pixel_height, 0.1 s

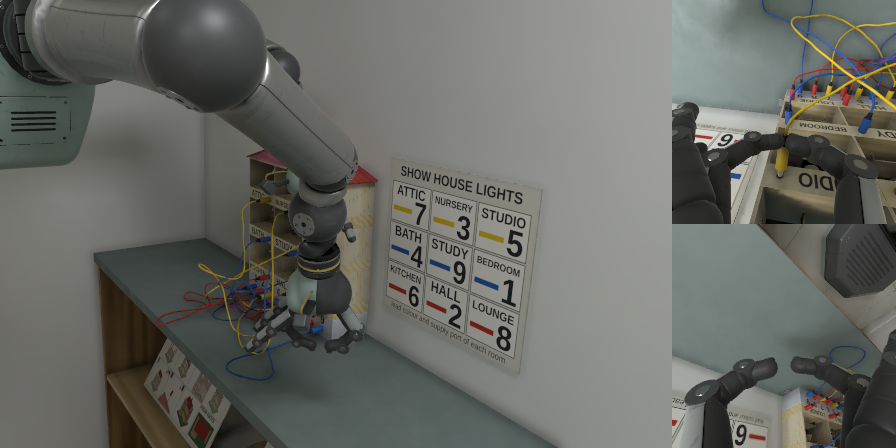R -7 411 835, 4 97 26, -99 0 17, 12, tips 0 -16 129, 23 103 129, 0 14 131, -23 103 129. L -28 314 1124, 20 98 0, -55 11 83, 1, tips 0 11 128, 23 -90 138, 0 -7 131, -23 -90 138. Base. Camera 542, 1 25 97, 100 -4 0

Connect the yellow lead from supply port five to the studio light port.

R320349130500500500500t500500500i500500500m500500500r500500500 L314233229500500500499t500499499i500500500m500503499r500500500 B500500500
